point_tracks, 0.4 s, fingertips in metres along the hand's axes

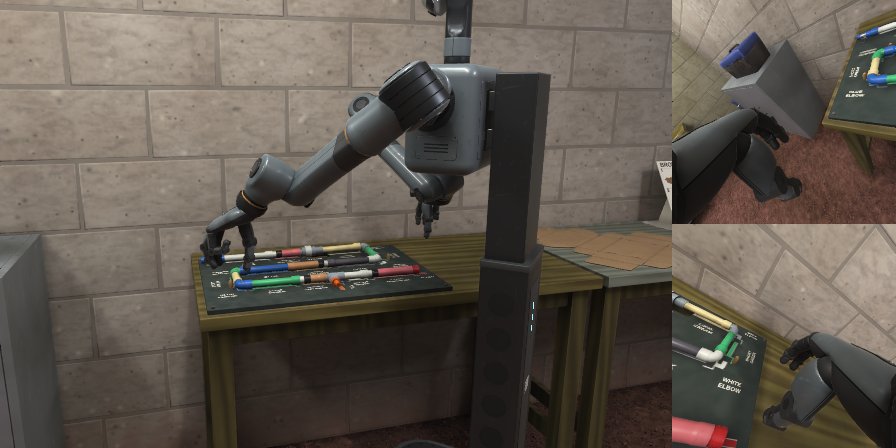R 266 8 1712, -8 89 44, -4 -44 89, 70, tips 17 4 123, 27 90 125, 6 90 124, -13 40 67. L -223 82 1217, -1 98 22, 94 8 -33, 56, tips 16 -11 123, 27 -83 124, 6 -83 124, -13 -40 67. Base. Camera 543, 0 -97 -23
0: (429.2, 189.1, 1.659)
1: (425.9, 232.7, 1.672)
2: (420.6, 219.3, 1.752)
3 thumb: (0.017, 0.004, 0.123)
4 index: (0.027, 0.090, 0.125)
5 middle: (0.006, 0.090, 0.124)
6 ring: (-0.013, 0.040, 0.067)
10: (228.8, 206.4, 1.191)
11: (246.4, 263.4, 1.204)
12: (215.2, 259.7, 1.230)
13 thumb: (0.016, -0.011, 0.123)
14 index: (0.027, -0.083, 0.124)
15 middle: (0.006, -0.083, 0.124)
16 ring: (-0.013, -0.040, 0.067)
base: (0.000, 0.000, 0.000)

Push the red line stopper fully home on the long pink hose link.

done
